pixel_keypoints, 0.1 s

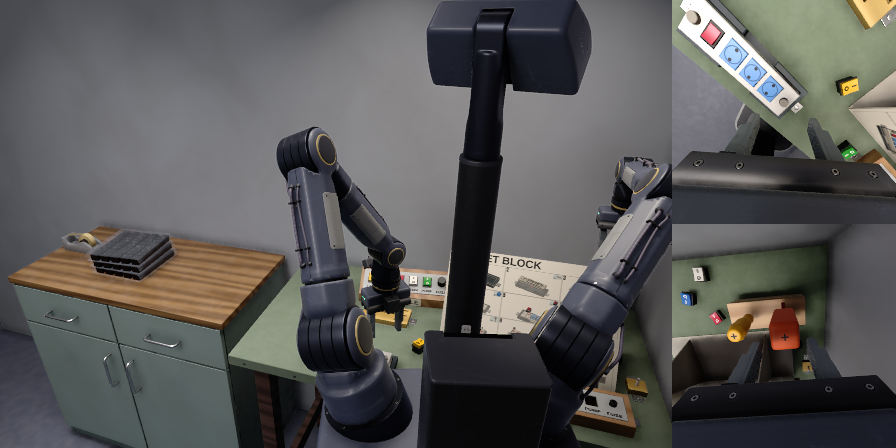R 728 75 1237, 2 91 42, 94 13 -31, 56. L 121 259 1170, 3 90 43, 94 -17 29, 60. Base. Camera 877, -3 -90 -43

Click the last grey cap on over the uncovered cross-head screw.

R786479500 L548576488562632488533643488 B500500500
